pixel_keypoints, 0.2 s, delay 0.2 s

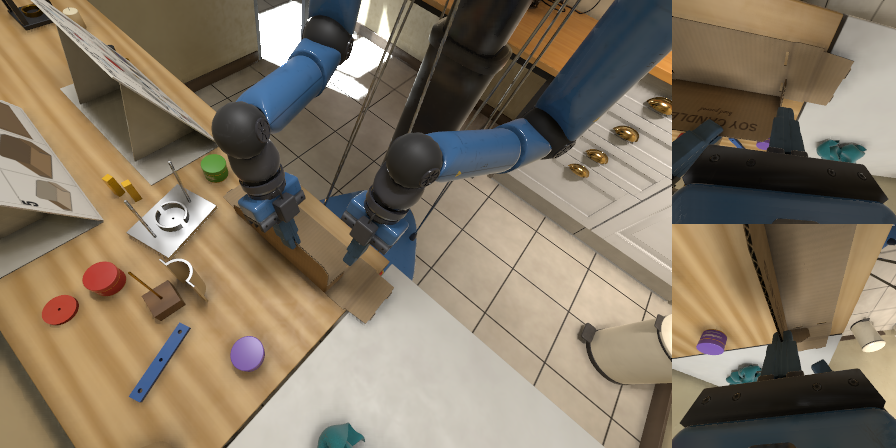R -85 28 574, 20 70 69, 65 -62 44, 2. L 30 60 574, -35 66 66, 74 63 -23, 0. Base. Camera 634, 13 -48 -87

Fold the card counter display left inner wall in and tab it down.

R432450511451527513457519508 L574522477545589480537577480 B500500500
